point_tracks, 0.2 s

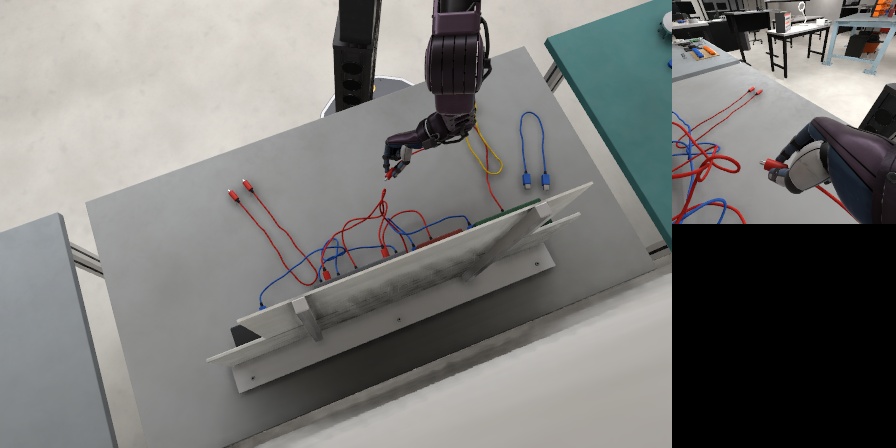R 127 -124 1178, -23 80 56, -77 -50 39, 2, tips 14 27 104, 13 47 106, 6 38 53, -8 34 48, -18 34 44. Base. Camera 2058, -2 -30 -95
0: (405.9, 122.2, 1.111)
1: (393.8, 171.5, 1.173)
2: (386.0, 167.1, 1.182)
3: (0.014, 0.027, 0.104)
4: (0.013, 0.047, 0.106)
5: (0.006, 0.038, 0.053)
6: (-0.008, 0.034, 0.048)
7: (-0.018, 0.034, 0.044)
base: (0.000, 0.000, 0.000)

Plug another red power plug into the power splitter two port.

0: (384.2, 133.0, 1.089)
1: (383.4, 184.1, 1.148)
2: (375.3, 181.9, 1.155)
3: (0.017, 0.054, 0.092)
4: (0.019, 0.022, 0.092)
5: (0.006, 0.037, 0.053)
6: (-0.008, 0.035, 0.047)
7: (-0.018, 0.035, 0.043)
